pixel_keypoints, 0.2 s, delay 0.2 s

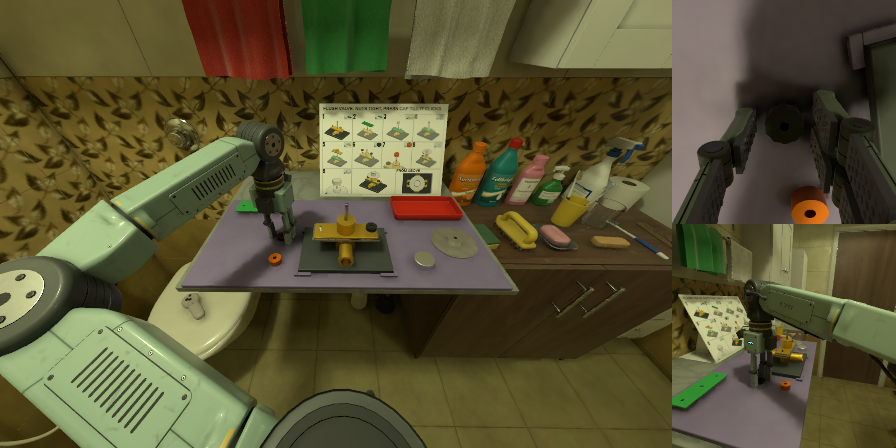R -147 25 597, 0 76 65, 96 18 -21, 39. Base. Camera 439, 0 -76 -65

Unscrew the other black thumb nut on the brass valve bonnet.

R432427434433486449452496436 B500500500
